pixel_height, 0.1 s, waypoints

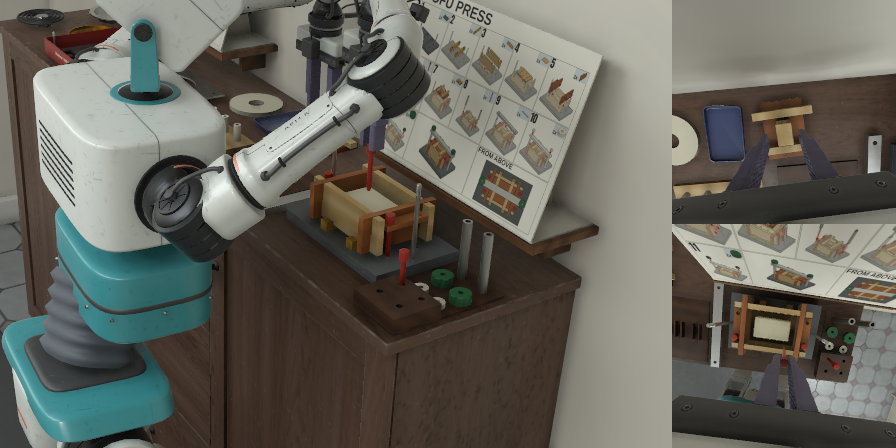R 91 705 1636, 0 100 -1, 56 -1 -83, 14. L 12 839 2071, 0 100 0, 60 0 -80, 50. Base. Camera 913, 2 46 89, 100 -5 0

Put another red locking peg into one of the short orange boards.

R363115205502500500486 L321112074500500500500 B500500500
